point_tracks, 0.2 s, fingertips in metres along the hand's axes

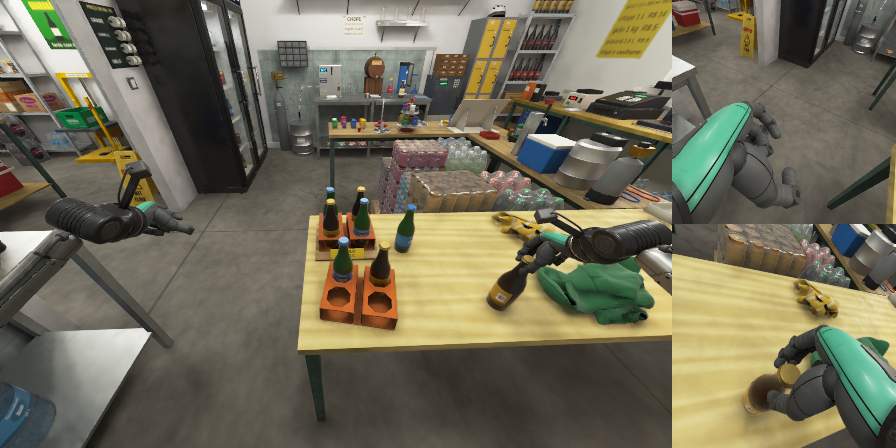R 473 101 562, -17 71 68, 53 -52 67, 30, tips 15 24 124, 24 67 125, 7 71 125, -10 41 66, -21 39 60. L -371 0 561, 41 30 86, 77 39 -50, 25, tips 17 -19 106, 17 -75 107, 6 -44 74, -10 -40 66, -21 -39 59. Base. Camera 593, 0 -79 -61
0: (565.7, 230.5, 0.480)
1: (523.9, 269.8, 0.545)
2: (523.3, 257.1, 0.579)
3 thumb: (0.015, 0.024, 0.124)
4 index: (0.024, 0.067, 0.125)
5 middle: (0.007, 0.071, 0.125)
6 ring: (-0.010, 0.041, 0.066)
7 little: (-0.021, 0.039, 0.060)
10: (129.2, 205.5, 0.457)
11: (190.9, 226.5, 0.550)
12: (183.0, 219.5, 0.572)
13 thumb: (0.017, -0.019, 0.106)
14 index: (0.017, -0.075, 0.107)
15 middle: (0.006, -0.044, 0.074)
16 ring: (-0.010, -0.040, 0.066)
17 little: (-0.021, -0.039, 0.059)
base: (0.000, 0.000, 0.000)

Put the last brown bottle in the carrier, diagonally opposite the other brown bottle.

0: (565.6, 230.6, 0.480)
1: (523.8, 269.1, 0.547)
2: (523.2, 257.8, 0.577)
3 thumb: (0.015, 0.028, 0.124)
4 index: (0.024, 0.063, 0.125)
5 middle: (0.006, 0.072, 0.125)
10: (129.1, 205.5, 0.457)
11: (190.9, 226.6, 0.549)
12: (182.9, 219.5, 0.572)
13 thumb: (0.016, -0.019, 0.106)
14 index: (0.017, -0.076, 0.107)
